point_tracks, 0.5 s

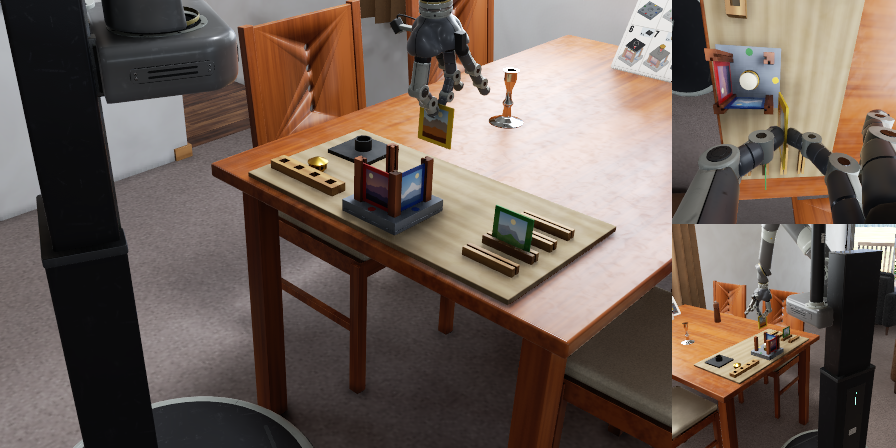R 191 -229 1491, 8 84 54, 72 -42 55, 0, tips 0 -11 175, 30 103 174, 0 9 178, -30 109 170. Base. Camera 765, -1 -87 -49
0: (435.1, 42.1, 1.426)
1: (432.0, 104.6, 1.485)
2: (438.9, 101.1, 1.496)
3: (0.000, -0.011, 0.175)
4: (0.030, 0.103, 0.174)
5: (0.000, 0.009, 0.178)
6: (-0.030, 0.109, 0.170)
base: (0.000, 0.000, 0.000)

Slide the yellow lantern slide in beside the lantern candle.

0: (410.3, 48.5, 1.452)
1: (407.6, 109.9, 1.511)
2: (414.7, 106.3, 1.522)
3: (0.000, -0.001, 0.170)
4: (0.030, 0.108, 0.170)
5: (0.000, -0.008, 0.170)
